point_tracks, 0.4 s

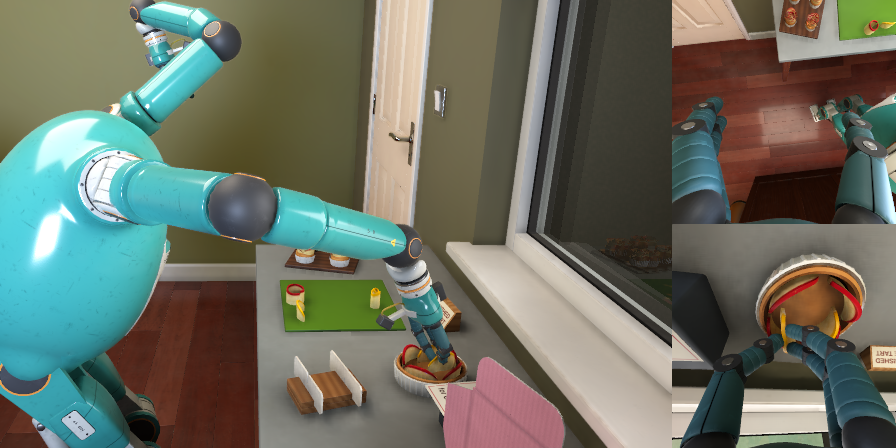R 185 232 1153, 34 84 42, -36 -30 88, 1, tips 0 -9 145, 12 9 147, -12 10 147. L -420 -340 1731, 33 90 28, -3 30 -95, 126, tips 0 75 145, 12 -74 147, -12 -74 147. Base. Camera 634, 5 -95 -30
0: (419.1, 299.8, 1.102)
1: (441.4, 355.4, 1.144)
2: (435.5, 349.8, 1.162)
3: (0.000, -0.009, 0.145)
4: (0.012, 0.009, 0.147)
5: (-0.012, 0.010, 0.147)
10: (160.8, 52.9, 1.698)
11: (171.2, 99.8, 1.662)
12: (185.7, 93.5, 1.801)
13: (0.000, 0.075, 0.145)
14: (0.012, -0.074, 0.147)
15: (-0.012, -0.074, 0.147)
base: (0.000, 0.000, 0.000)

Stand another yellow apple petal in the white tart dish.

0: (419.2, 308.6, 1.106)
1: (441.3, 363.5, 1.148)
2: (435.7, 358.1, 1.165)
3: (0.000, -0.008, 0.145)
4: (0.012, 0.009, 0.146)
5: (-0.012, 0.009, 0.146)
10: (160.7, 53.0, 1.698)
11: (171.1, 99.9, 1.661)
12: (185.6, 93.6, 1.801)
